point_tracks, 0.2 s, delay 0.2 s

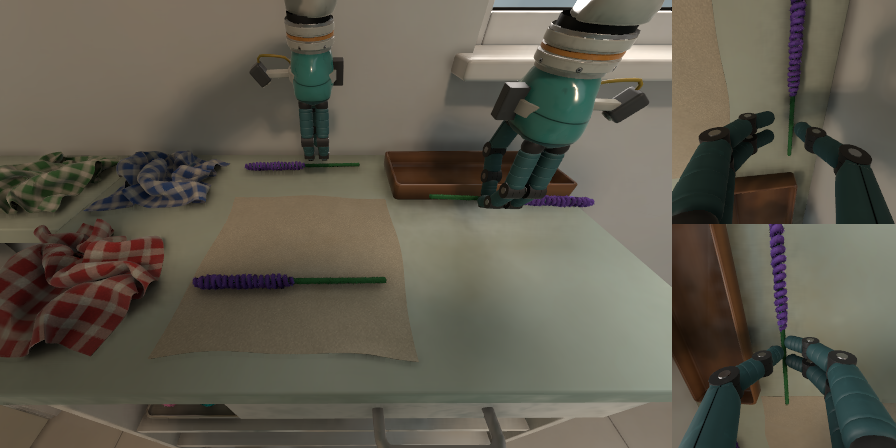R 207 -41 332, 1 66 75, -3 75 -66, 1, tips 0 -9 145, 12 9 146, -12 9 146. L -32 -136 436, 0 62 78, -2 -78 62, 21, tips 0 20 145, 12 -18 146, -12 -18 146. Base. Head 0 42. Camera 1049, 0 -74 -67
0: (548.8, 97.7, 0.243)
1: (488.7, 186.7, 0.339)
2: (494.7, 197.3, 0.326)
3: (0.000, -0.009, 0.145)
4: (0.012, 0.009, 0.146)
5: (-0.012, 0.009, 0.146)
10: (311.6, 68.5, 0.342)
11: (317.1, 137.9, 0.449)
12: (316.4, 152.0, 0.424)
13: (0.000, 0.020, 0.145)
14: (0.012, -0.018, 0.146)
15: (-0.012, -0.018, 0.146)
base: (0.000, 0.000, 0.000)
head: (-0.002, 0.733)

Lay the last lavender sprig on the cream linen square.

0: (548.8, 97.8, 0.243)
1: (488.8, 187.0, 0.339)
2: (494.6, 197.2, 0.326)
3: (0.000, -0.005, 0.143)
4: (0.012, 0.006, 0.145)
5: (-0.012, 0.007, 0.145)
10: (312.9, 80.5, 0.366)
11: (317.8, 143.6, 0.474)
12: (317.2, 157.2, 0.448)
13: (0.000, 0.019, 0.145)
